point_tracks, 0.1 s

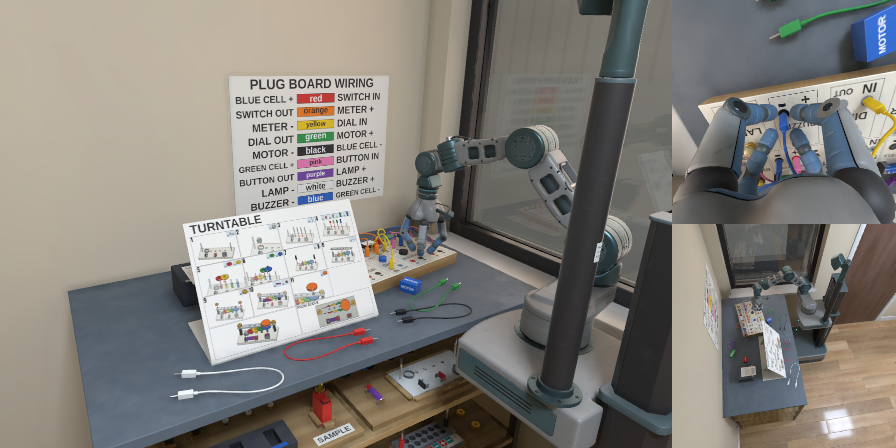R 257 70 1453, -4 93 36, -96 -14 24, 30, tips 0 -24 157, 25 0 158, 0 25 157, -25 0 157. Base. Camera 610, 2 -94 -33
0: (425.2, 208.7, 1.409)
1: (429.2, 247.6, 1.447)
2: (412.4, 245.2, 1.459)
3: (0.000, -0.024, 0.157)
4: (0.025, 0.000, 0.158)
5: (0.000, 0.025, 0.157)
6: (-0.025, 0.000, 0.157)
base: (0.000, 0.000, 0.000)

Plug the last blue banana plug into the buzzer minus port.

0: (423.6, 208.5, 1.413)
1: (428.9, 247.6, 1.447)
2: (412.1, 245.4, 1.460)
6: (-0.026, 0.000, 0.157)
